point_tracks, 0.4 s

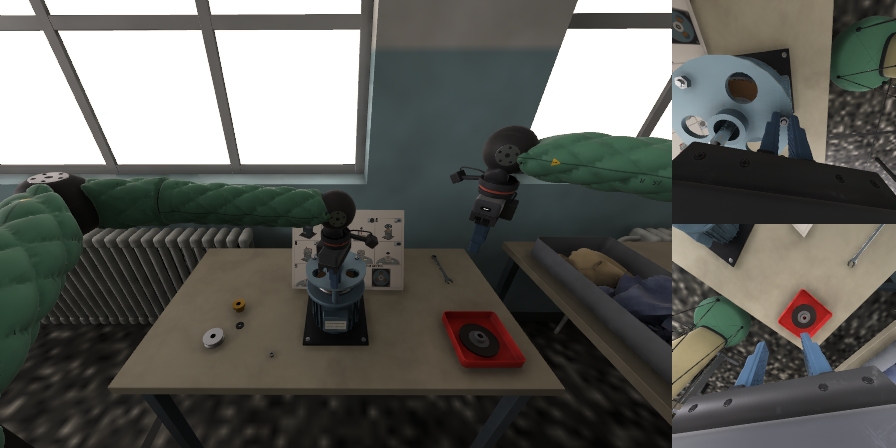R 327 41 582, 0 86 51, 64 -39 66, 46. L -1 148 662, 0 86 51, -34 48 -81, 12. Base. Head 0 30. Camera 704, 0 -86 -51
0: (493.5, 192.6, 0.521)
1: (472.9, 247.3, 0.560)
2: (480.8, 234.7, 0.604)
10: (334.7, 242.0, 0.601)
11: (332.6, 283.9, 0.649)
12: (336.9, 275.7, 0.675)
base: (0.000, 0.000, 0.000)
head: (0.001, 0.525)

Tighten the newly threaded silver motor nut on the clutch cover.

0: (493.3, 192.6, 0.522)
1: (472.8, 247.3, 0.561)
2: (480.7, 234.7, 0.604)
10: (334.8, 241.7, 0.601)
11: (331.2, 280.4, 0.659)
12: (338.4, 278.3, 0.666)
head: (-0.002, 0.526)
